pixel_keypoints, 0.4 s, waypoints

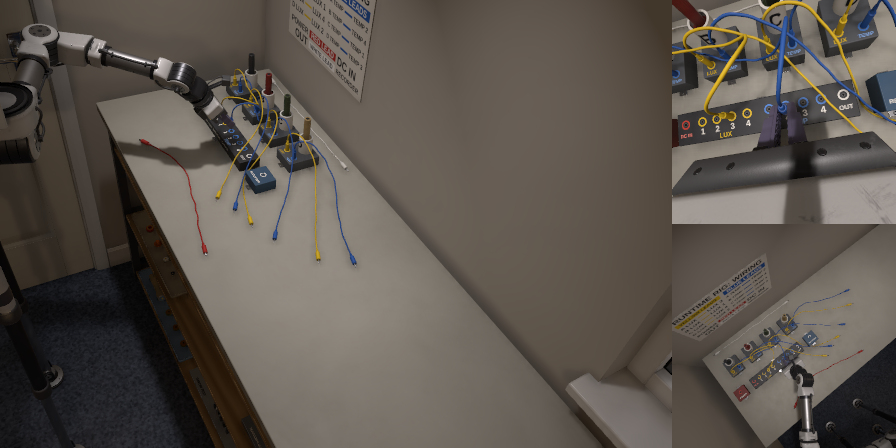R -319 -304 1859, 43 40 81, 51 63 -58, 11. Base. Camera 2047, 10 -72 -69

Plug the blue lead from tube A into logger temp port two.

R373320510396349508399355511
